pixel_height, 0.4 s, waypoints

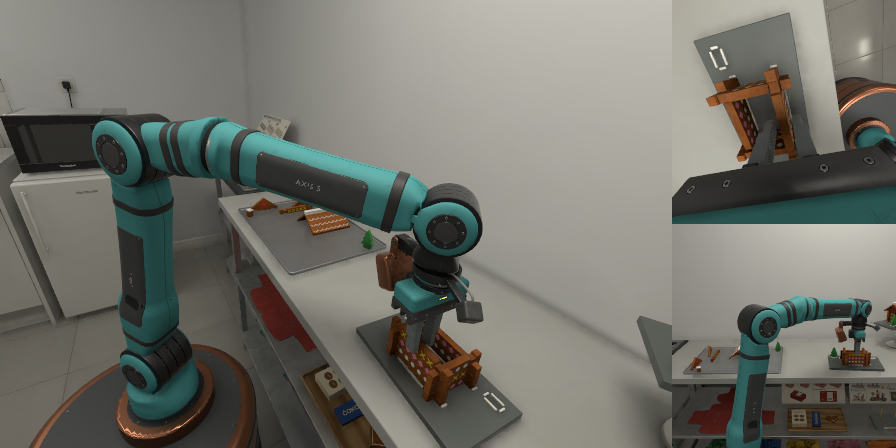R 162 384 378, 1 100 0, -89 1 -45, 24. Camera 473, 2 42 91, 100 -5 0

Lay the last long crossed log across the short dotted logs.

R400294131500520500504
